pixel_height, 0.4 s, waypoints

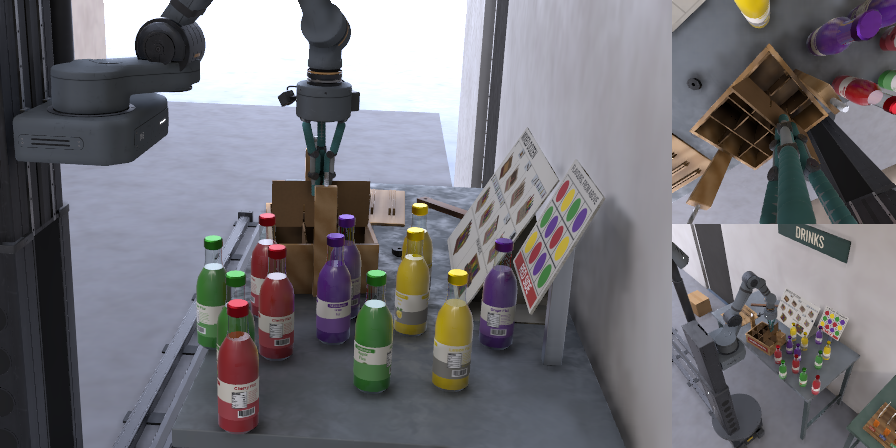R -14 480 1669, -1 100 1, 9 1 -100, 7. Base. Camera 660, 1 31 95, 100 -3 0

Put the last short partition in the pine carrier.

R321192172499500499493
